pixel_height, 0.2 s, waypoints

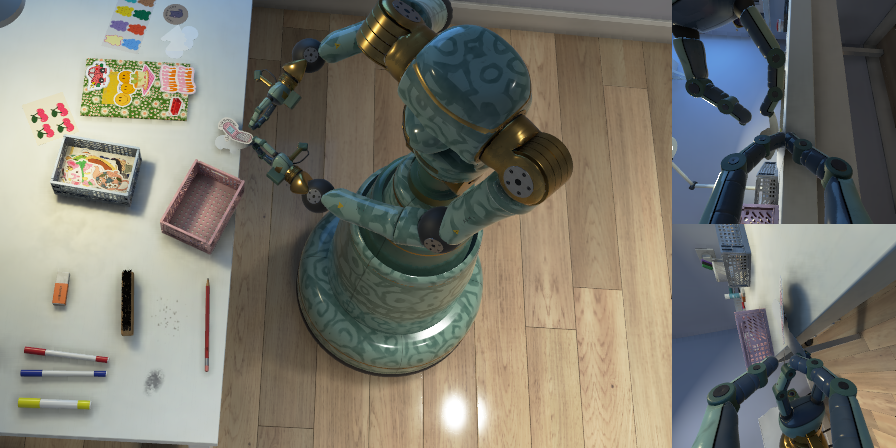R 15 1644 913, -59 38 -72, 25 93 28, 8, tips 0 -9 96, 0 9 97. L 15 1668 889, -76 0 65, 0 100 0, 0, tips 0 4 96, 0 -2 95. Camera 1669, 10 91 39, 99 -11 0

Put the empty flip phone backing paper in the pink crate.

R253124025496501502500t500500499i500501500 L252140001t500488493i500515490
